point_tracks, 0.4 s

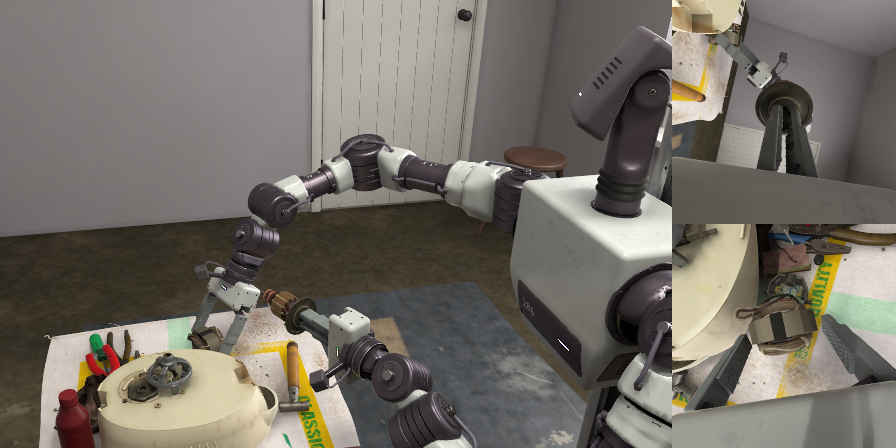R -255 236 1285, -41 91 5, -65 -34 68, 95. L -57 159 1082, -69 -32 65, 1 -90 -43, 7. Camera 828, 2 -90 -43
0: (233.8, 285.6, 1.279)
1: (225.0, 352.2, 1.246)
2: (195.7, 326.2, 1.324)
10: (350.8, 346.9, 1.004)
11: (301.6, 308.7, 1.076)
12: (301.7, 322.0, 1.088)

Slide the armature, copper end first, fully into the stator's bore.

0: (229.5, 296.5, 1.281)
1: (220.2, 363.2, 1.247)
2: (191.4, 336.5, 1.325)
10: (351.0, 346.7, 1.004)
11: (301.8, 309.8, 1.077)
12: (301.9, 319.7, 1.086)
